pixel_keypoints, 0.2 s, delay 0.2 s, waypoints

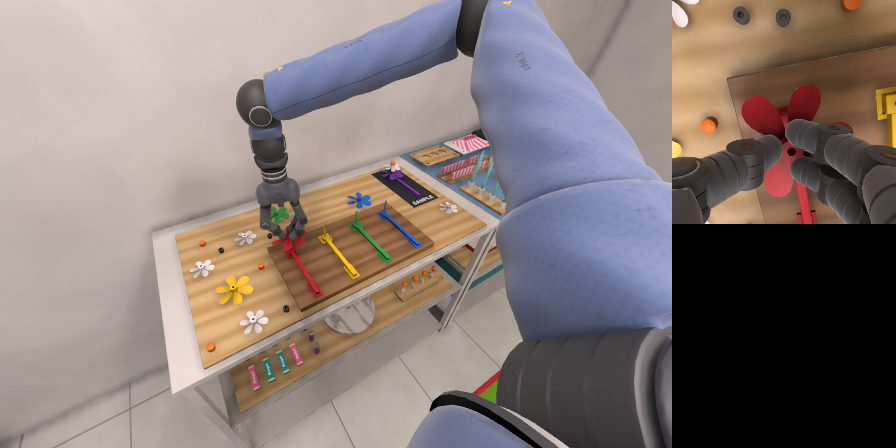R -143 22 794, 3 76 65, 96 -20 20, 4, tips 0 -13 177, 15 11 178, -15 16 178. Base. Head -28 41. Camera 659, 0 -75 -66

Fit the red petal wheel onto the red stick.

R443461505447513506452512504t500506498i500496499m500496498 B500501500
